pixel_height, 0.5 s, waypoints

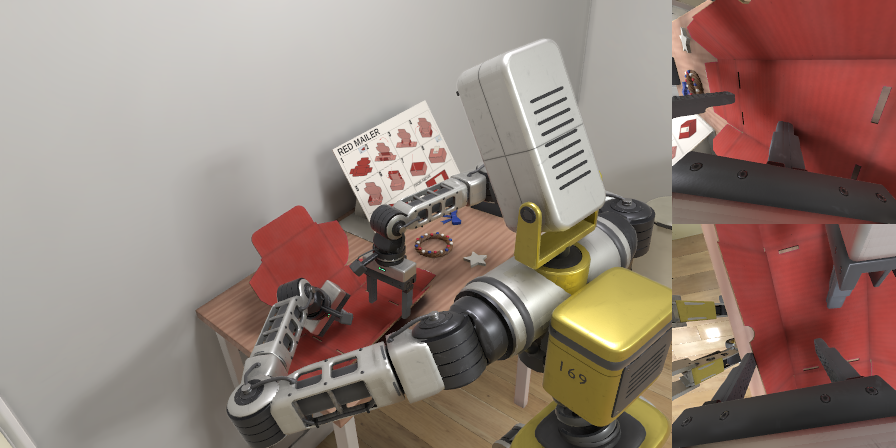R 22 781 888, -7 99 -7, -75 -1 66, 81. L -79 826 906, 41 78 48, -65 62 -45, 0. Base. Camera 843, -7 53 85, 99 12 0

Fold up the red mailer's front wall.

R375294069494501509469 L347321003498501500501 B500500500
